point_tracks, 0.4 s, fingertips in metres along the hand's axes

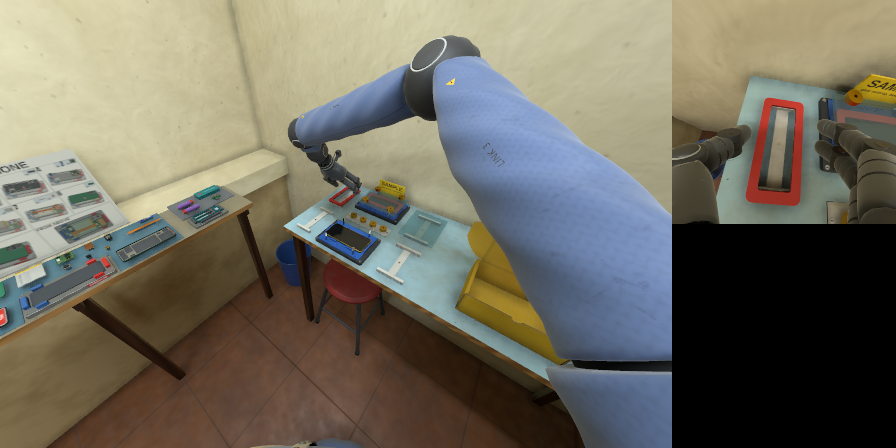R 42 -169 1000, 41 32 86, 82 28 -50, 84, tips 0 -54 176, 15 53 178, -15 53 178. Base. Camera 582, 0 -76 -64
0: (333.2, 171.4, 0.897)
1: (334.8, 182.9, 1.026)
2: (354.5, 187.6, 0.974)
3 thumb: (0.000, -0.054, 0.176)
4 index: (0.015, 0.053, 0.178)
5 middle: (-0.015, 0.053, 0.178)
base: (0.000, 0.000, 0.000)

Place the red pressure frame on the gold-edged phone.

0: (333.5, 178.4, 0.919)
1: (335.0, 188.8, 1.048)
2: (354.3, 193.7, 0.996)
